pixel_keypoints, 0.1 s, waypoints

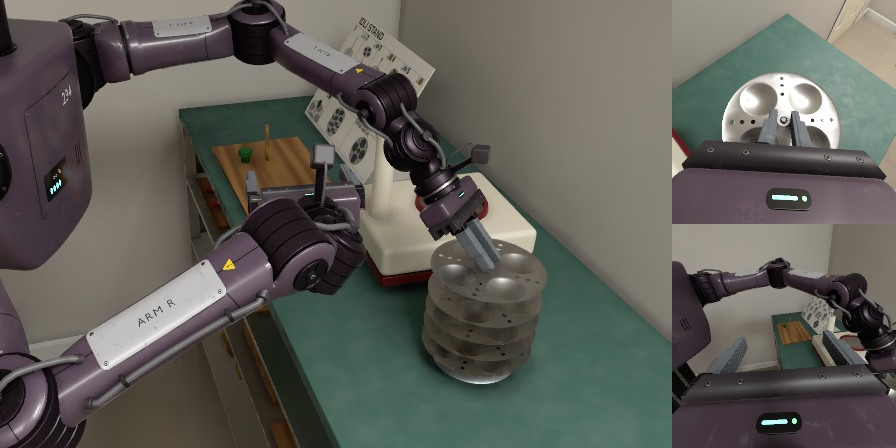R -48 -60 993, -18 -44 88, 98 -8 16, 110. L 231 53 1167, 57 82 8, -51 43 -75, 18. Base. Camera 837, 4 -85 -52

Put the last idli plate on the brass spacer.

R477490500412435500511424500 L605464505647565511652555499 B500500500
